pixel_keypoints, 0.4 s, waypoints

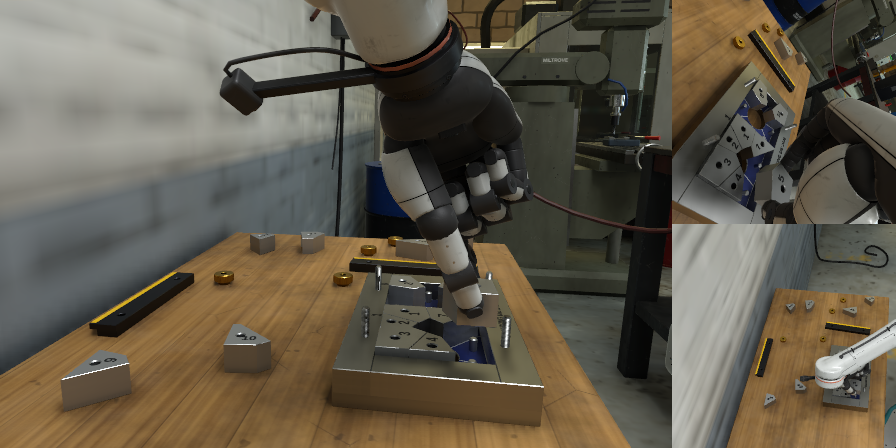R 116 50 458, 33 94 12, 26 -21 94, 23, tips 21 35 176, 21 96 178, 9 64 89, -14 61 79, -31 60 72. Base. Camera 243, 1 -98 -20

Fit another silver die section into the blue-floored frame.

R587407504629607517630591486t501524494i503478493m500499500r499500500l501500500 B500500500
